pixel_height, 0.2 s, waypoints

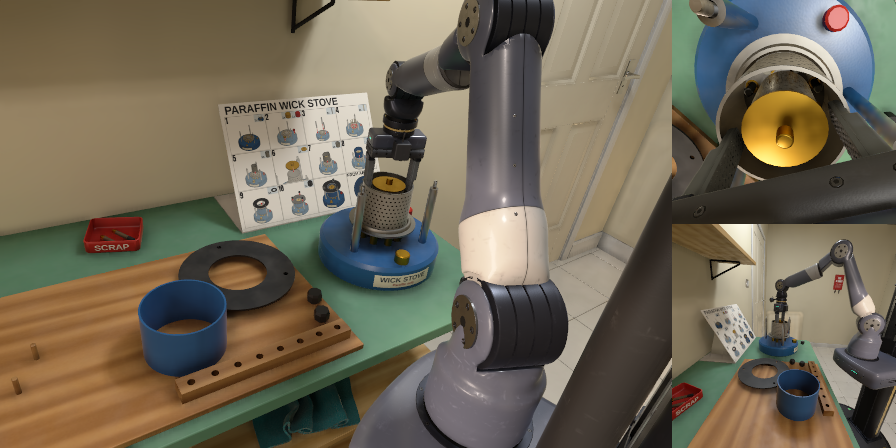R 161 465 954, -1 100 0, 98 1 20, 81. Base. Camera 650, 5 51 86, 99 -10 0

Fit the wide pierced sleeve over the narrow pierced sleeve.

R388180194500500500494 B500500500
